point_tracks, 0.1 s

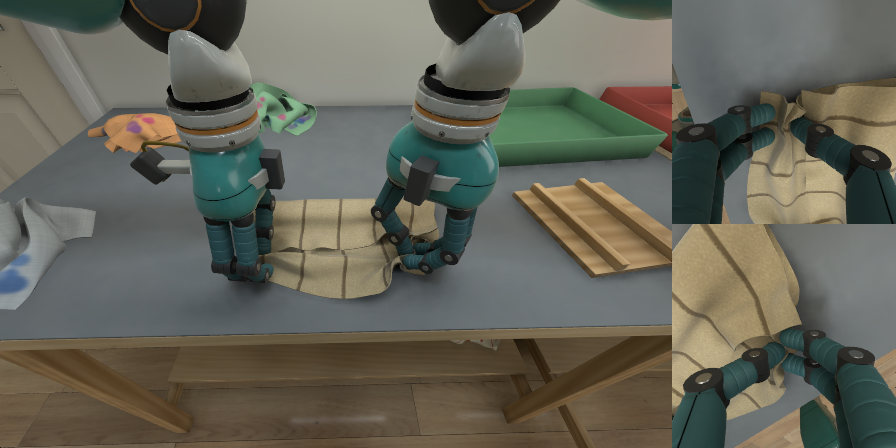R 86 30 311, 0 71 71, 79 43 -43, 0, tips 0 -8 142, 12 5 145, -12 5 143. L -87 36 316, 0 72 69, 10 -69 72, 12, tips 0 14 144, 12 -15 146, -12 -15 146. Base. Head 0 45. Camera 265, 0 -71 -71
0: (439.9, 155.9, 0.226)
1: (403.1, 245.8, 0.315)
2: (419.4, 254.2, 0.306)
3: (0.000, -0.008, 0.142)
4: (0.012, 0.005, 0.145)
5: (-0.012, 0.005, 0.143)
10: (231.0, 163.2, 0.233)
11: (262.6, 243.9, 0.328)
12: (254.1, 265.8, 0.305)
13: (0.000, 0.014, 0.144)
14: (0.012, -0.015, 0.146)
15: (-0.012, -0.015, 0.146)
base: (0.000, 0.000, 0.000)
head: (-0.002, 0.785)

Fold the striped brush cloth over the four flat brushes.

0: (439.7, 155.8, 0.226)
1: (403.0, 245.7, 0.315)
2: (419.3, 254.1, 0.307)
3: (0.000, 0.005, 0.136)
4: (0.012, -0.008, 0.139)
5: (-0.012, -0.003, 0.140)
10: (231.4, 166.2, 0.235)
11: (261.6, 248.2, 0.327)
12: (255.2, 264.6, 0.310)
13: (0.000, 0.006, 0.141)
14: (0.012, -0.009, 0.144)
15: (-0.012, -0.008, 0.144)
head: (-0.005, 0.784)
